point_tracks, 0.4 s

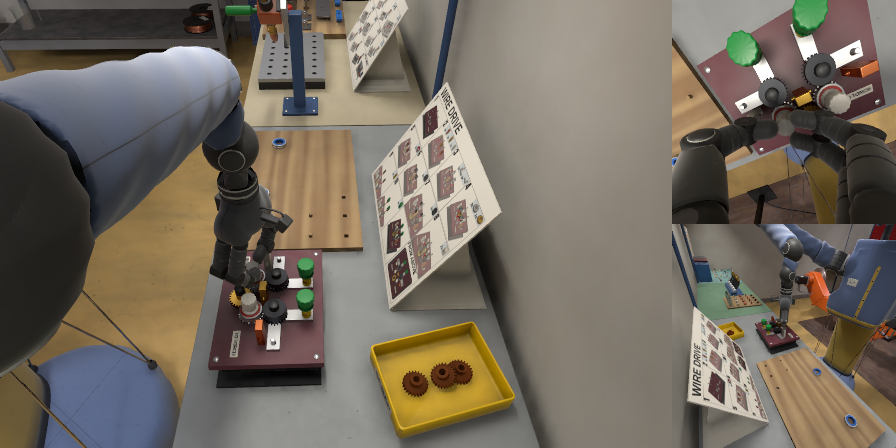R -148 77 807, -1 70 71, -46 63 -63, 13, tips 0 -18 158, 15 16 160, -15 18 161. Base. Camera 730, 1 -71 -71
0: (243.7, 218.2, 0.721)
1: (257.8, 259.4, 0.817)
2: (247.3, 271.8, 0.796)
3: (0.000, -0.018, 0.158)
4: (0.015, 0.016, 0.160)
5: (-0.015, 0.018, 0.161)
base: (0.000, 0.000, 0.000)

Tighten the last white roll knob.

0: (243.6, 218.3, 0.722)
1: (258.0, 264.4, 0.809)
2: (247.0, 267.0, 0.805)
3: (0.000, -0.009, 0.154)
4: (0.015, 0.009, 0.156)
5: (-0.015, 0.007, 0.156)
